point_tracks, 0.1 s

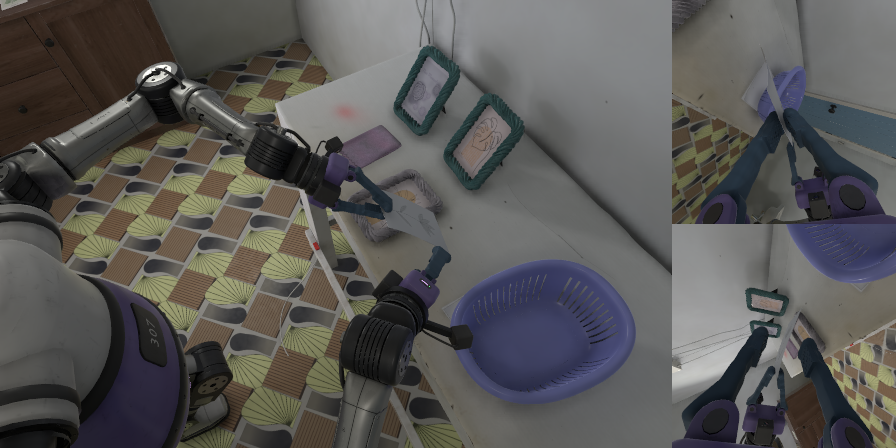R 143 68 718, 45 -37 81, -46 68 57, 40. L 80 -28 803, 89 41 22, 46 -67 -59, 1. Camera 865, -11 -57 -81
0: (402.0, 308.4, 0.621)
1: (440.0, 255.1, 0.701)
2: (417.5, 279.6, 0.735)
10: (319.3, 176.2, 0.777)
11: (385.1, 202.3, 0.797)
12: (378.7, 210.8, 0.809)

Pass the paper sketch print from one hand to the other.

0: (406.6, 334.9, 0.587)
1: (445.7, 275.7, 0.667)
2: (421.8, 300.4, 0.701)
10: (331.4, 198.0, 0.794)
11: (395.4, 217.5, 0.823)
12: (389.6, 224.8, 0.836)
